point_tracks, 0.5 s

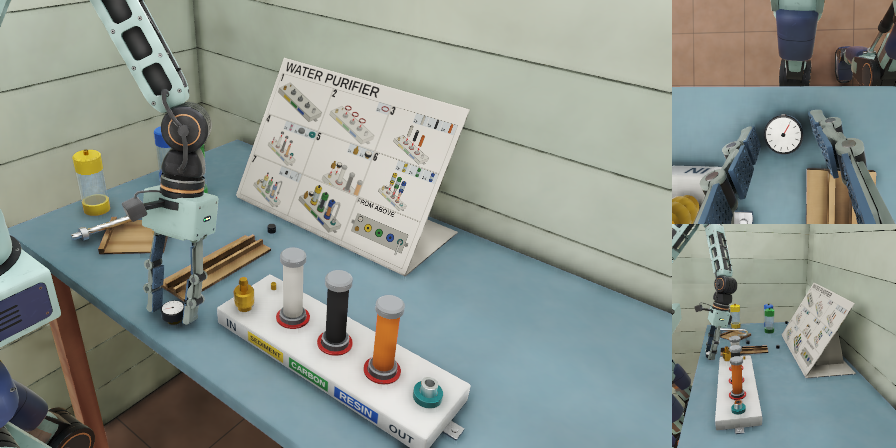R -257 125 922, -15 95 28, -91 -24 32, 55. Base. Camera 1471, 4 -85 -52
0: (177.7, 230.3, 0.888)
1: (191.8, 309.0, 0.910)
2: (152.6, 295.4, 0.934)
base: (0.000, 0.000, 0.000)

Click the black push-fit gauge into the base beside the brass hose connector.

0: (177.7, 230.2, 0.888)
1: (183.9, 306.1, 0.914)
2: (160.1, 297.8, 0.929)
